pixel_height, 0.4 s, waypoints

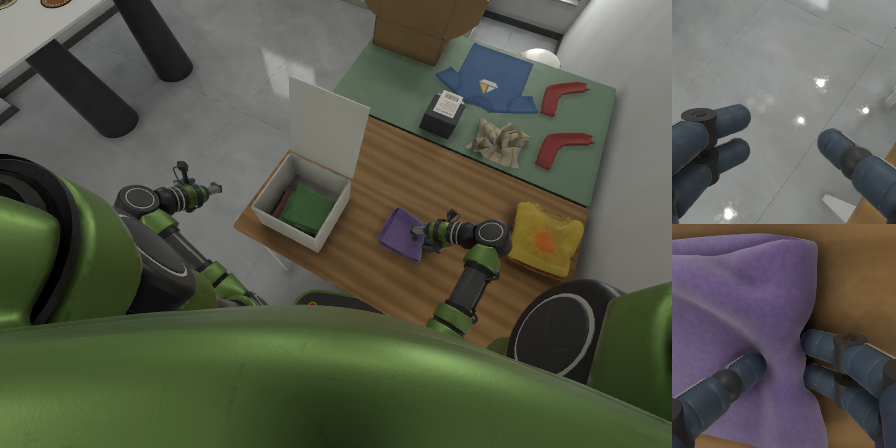R 268 799 248, -20 97 11, 86 23 -45, 21, tips 0 -19 145, 12 18 147, -12 18 146. L -395 686 386, -18 73 66, 98 17 7, 40, tips 0 29 146, 12 -28 146, -12 -28 147. Base. Camera 821, 0 93 36, 100 0 0

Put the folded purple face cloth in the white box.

R418239021503500506482t500504500i500493500m500493500 L201184135500500500499t500500500i500500500m500500500 B500500500
